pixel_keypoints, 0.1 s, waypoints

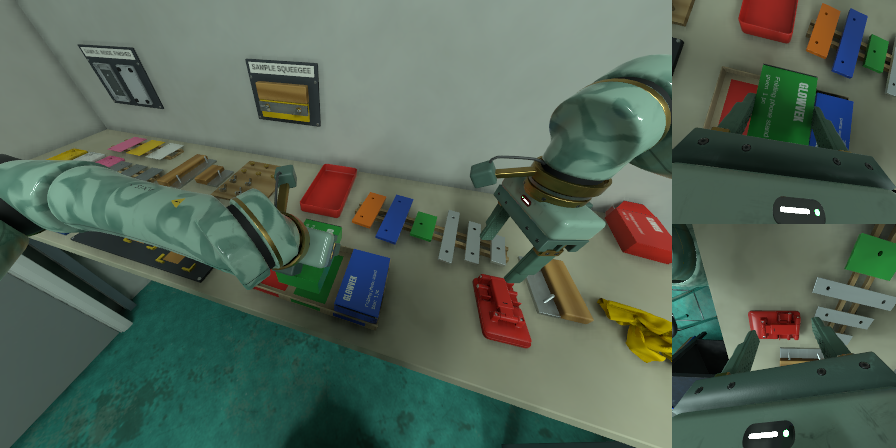R 264 46 357, 0 71 71, 2 -70 71, 74. L -42 35 413, 19 10 98, 95 22 -21, 76. Base. Camera 1238, 0 -71 -71

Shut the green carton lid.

R714451500 L458525556499551536457534532 B500500500
